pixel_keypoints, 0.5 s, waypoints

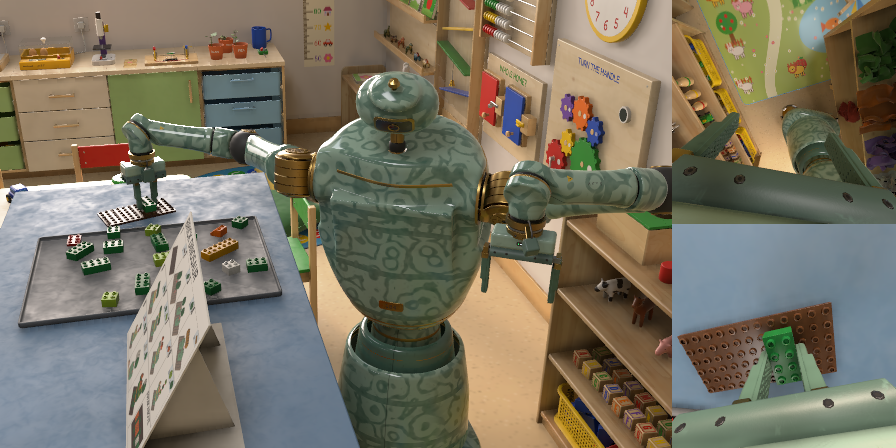R -523 -58 2154, -1 91 42, 84 -22 49, 32. L 337 123 1444, 0 90 43, -95 -14 29, 110. Base. Camera 893, 0 -90 -43

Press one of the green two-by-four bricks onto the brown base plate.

R307407501308468504314467497 L685509500643587500714605500 B500500500
